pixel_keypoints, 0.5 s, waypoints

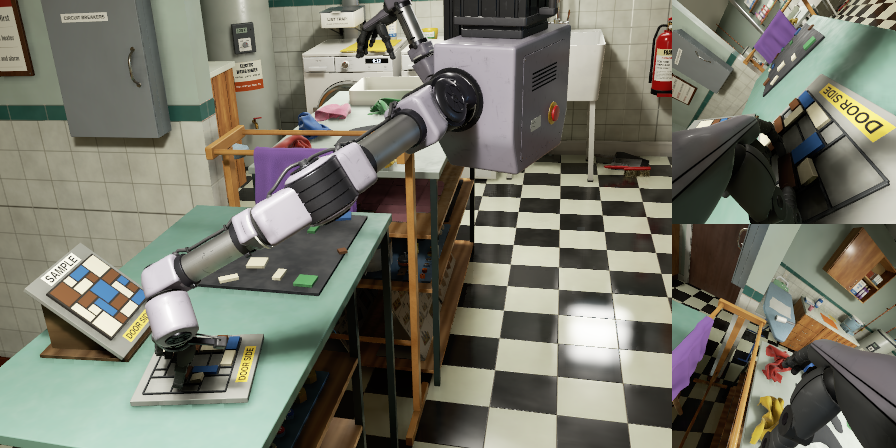R 121 -511 2164, 7 92 39, -80 -18 58, 96, tips 15 -12 123, 26 105 124, 5 106 125, -16 106 122, -40 102 103. L -289 281 1346, -15 89 44, 9 46 -89, 26, tips 15 -19 108, 23 -74 110, 5 -45 63, -12 -43 56, -28 -40 51. Base. Camera 783, -7 -92 -39

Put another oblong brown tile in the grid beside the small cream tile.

R537185500t500500500 L350635498345727496348701500t500502500i500498500m500500500r500500500l500501501
